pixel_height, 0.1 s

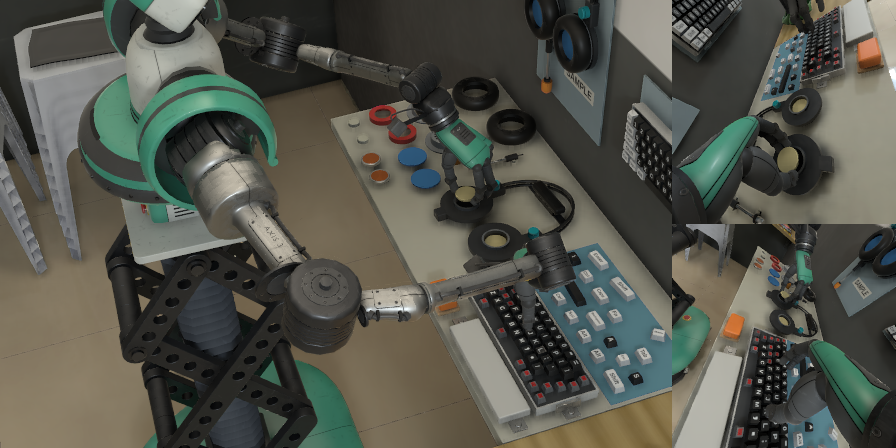R 197 1166 1097, -1 100 1, 5 -1 100, 64, tips 15 7 125, 24 86 126, 7 86 126, -10 40 66, -22 39 59. L 136 1207 1424, 0 100 1, -79 0 62, 33, tips 15 -22 125, 24 -70 125, 6 -70 126, -10 -43 56, -22 -41 51. Base. Camera 1249, -6 66 75, 100 9 0

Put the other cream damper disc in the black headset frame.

R525302083t500500500i500500500m500500500r500500500l501500499 L465191040500500500485t500491499i500504499m500505498r500500500l501500501 B500500500
